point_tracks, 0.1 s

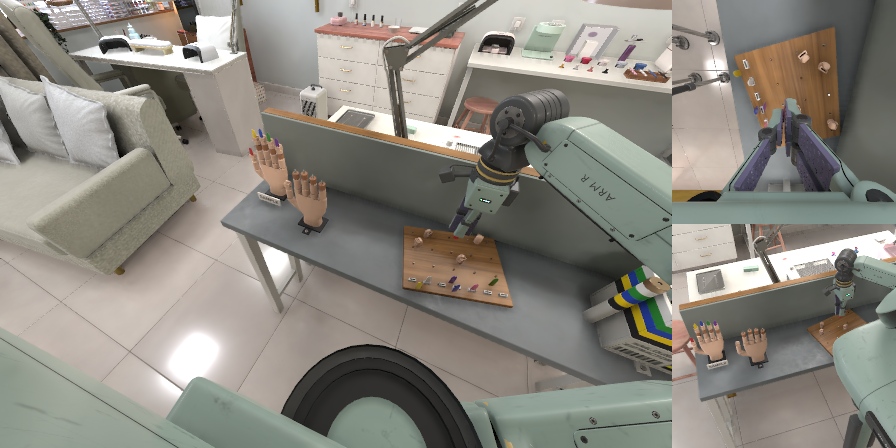R 275 11 531, 0 66 75, 43 -68 60, 1. Base. Camera 565, 0 -66 -75
0: (485.5, 185.5, 0.441)
1: (459.7, 231.4, 0.524)
2: (460.8, 224.7, 0.537)
base: (0.000, 0.000, 0.000)

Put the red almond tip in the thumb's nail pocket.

0: (450.6, 168.1, 0.445)
1: (430.2, 216.1, 0.530)
2: (431.9, 210.2, 0.542)
